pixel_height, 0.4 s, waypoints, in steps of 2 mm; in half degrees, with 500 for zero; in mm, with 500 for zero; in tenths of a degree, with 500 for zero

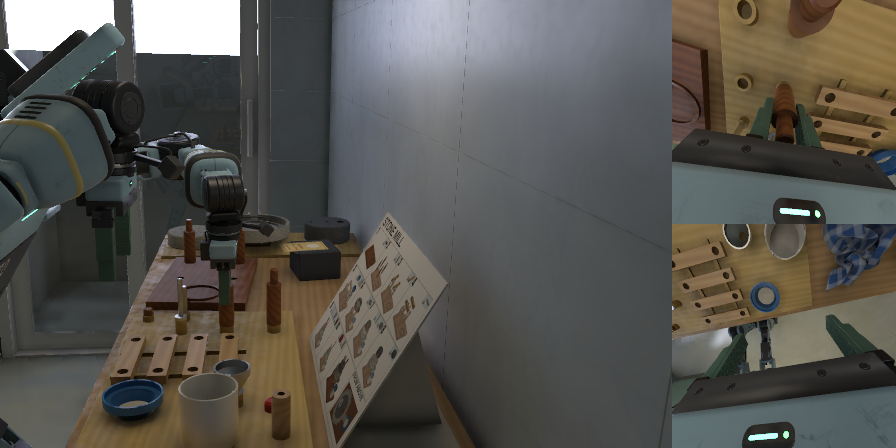R -299 280 883, -1 100 -1, 13 -1 -99, 110. L -209 468 1253, 0 100 1, 10 1 -99, 29. Base. Camera 1358, 1 24 97, 100 -3 0

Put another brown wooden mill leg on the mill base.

R115258539 L224283456500500500472 B500500500
